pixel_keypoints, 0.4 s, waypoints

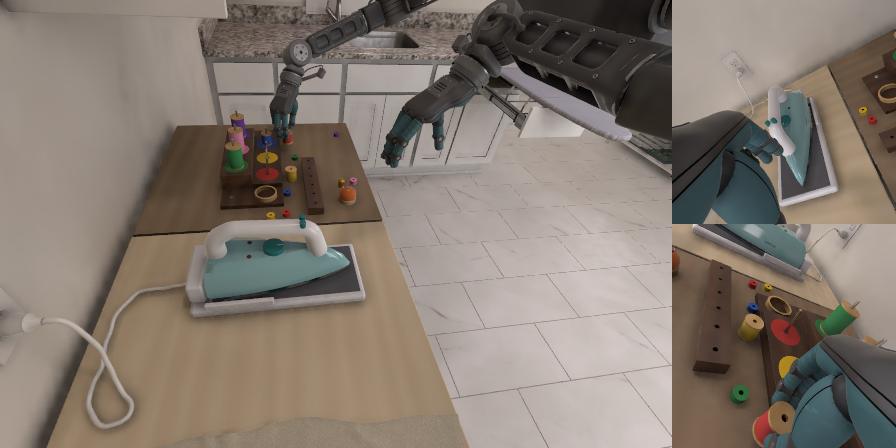R -150 -285 1034, -5 73 68, -38 62 -69, 25, tips 15 26 124, 24 66 125, 6 67 125, -10 41 58. L 147 -140 626, -6 73 68, 91 -24 34, 96, tips 15 12 123, 21 -106 124, 4 -106 125, -13 -107 122. Base. Camera 567, 6 -73 -68

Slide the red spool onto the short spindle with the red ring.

R438295400444356403438363412t501509498i499496499m500496499r500501498 L593291499 B500500500
